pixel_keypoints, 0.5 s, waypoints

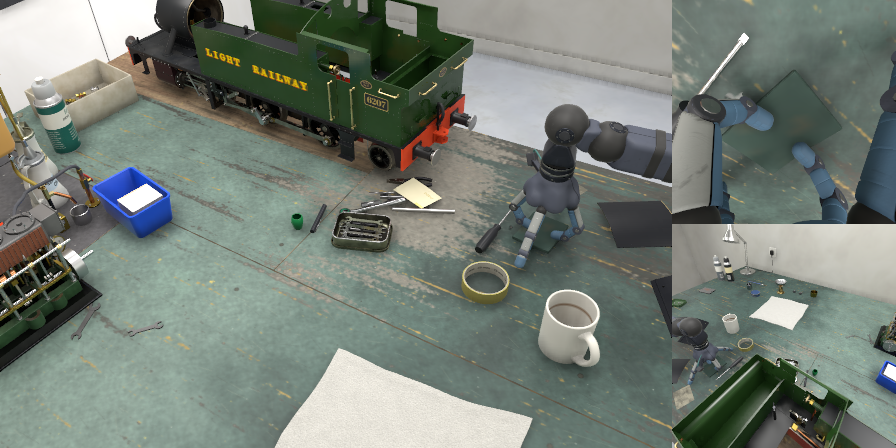R 409 18 1209, 6 74 67, 81 35 -46, 34, tips 0 -25 132, 115 0 129, -1 25 132, -114 0 129. Base. Camera 849, -6 -74 -67

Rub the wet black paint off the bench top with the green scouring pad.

R704435512681498512709513510t500499501i500500500m501502501r500500500 B500500500
